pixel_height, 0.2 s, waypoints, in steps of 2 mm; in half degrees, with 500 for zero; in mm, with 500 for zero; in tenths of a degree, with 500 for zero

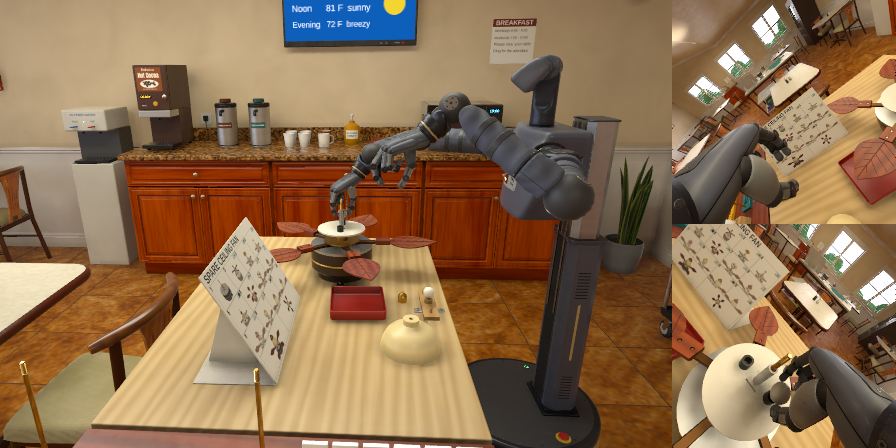R 15 468 1523, -4 100 -1, -96 -4 -28, 22, tips 13 21 125, 18 72 126, 6 45 69, -10 42 62, -22 41 56. L 131 263 1107, -18 98 1, 98 18 -7, 35, tips 14 -22 125, 24 -72 125, 6 -72 125, -10 -40 66, -21 -39 59. Base. Camera 1437, 0 32 95, 100 1 0

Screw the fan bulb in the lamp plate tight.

R341211484500500500490t483508500i516493500m500500499l500500500 L390180587500500500499t500500500i500500500m500500500r500499500l500500500 B500500500
